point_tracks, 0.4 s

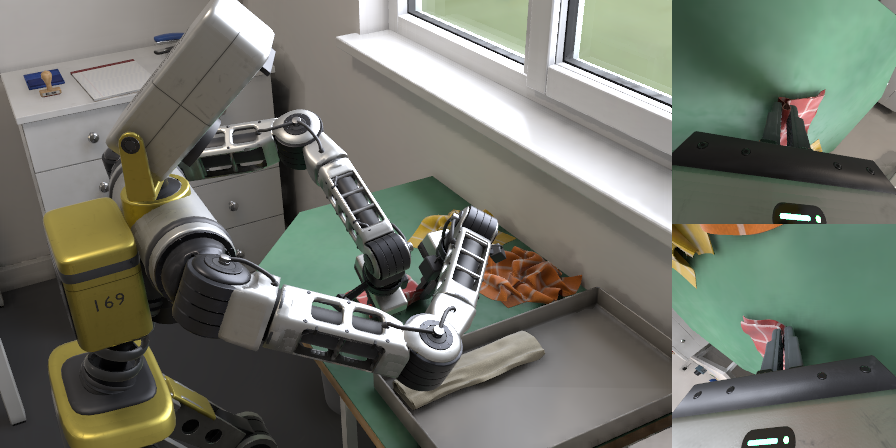R 164 123 1460, -31 55 78, 40 82 -42, 5. L 71 148 1424, -5 47 88, -40 -82 42, 9. Base. Camera 875, -5 -86 -50
0: (451.4, 255.8, 1.367)
1: (421.0, 284.1, 1.465)
2: (426.9, 295.4, 1.455)
10: (380.8, 278.3, 1.318)
11: (370.9, 298.5, 1.430)
12: (377.7, 312.6, 1.418)
base: (0.000, 0.000, 0.000)

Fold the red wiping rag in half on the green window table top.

0: (453.2, 259.2, 1.365)
1: (422.6, 286.9, 1.464)
2: (428.9, 299.0, 1.453)
10: (381.9, 282.0, 1.316)
11: (372.6, 303.2, 1.427)
12: (378.4, 315.1, 1.416)
